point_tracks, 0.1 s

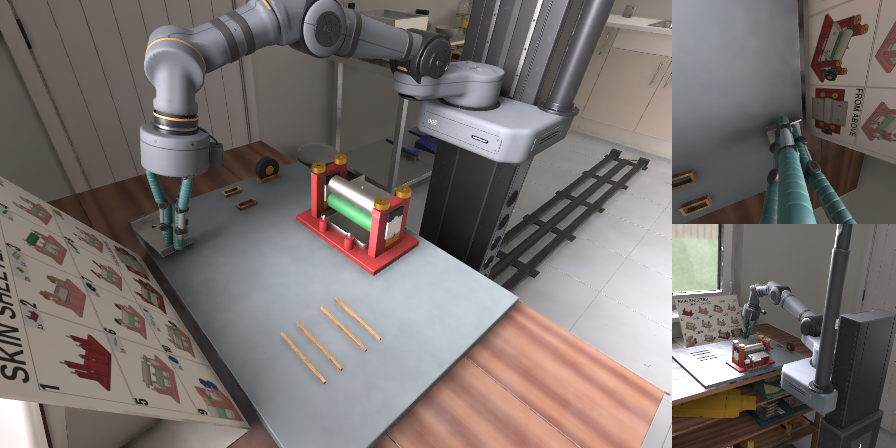R -286 28 656, -19 88 44, -19 40 -90, 8. Base. Camera 467, 3 -80 -60
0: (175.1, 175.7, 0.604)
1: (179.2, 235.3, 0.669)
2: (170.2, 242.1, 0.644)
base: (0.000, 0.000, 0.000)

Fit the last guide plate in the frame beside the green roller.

0: (174.8, 160.8, 0.588)
1: (179.4, 224.0, 0.650)
2: (171.8, 228.6, 0.632)
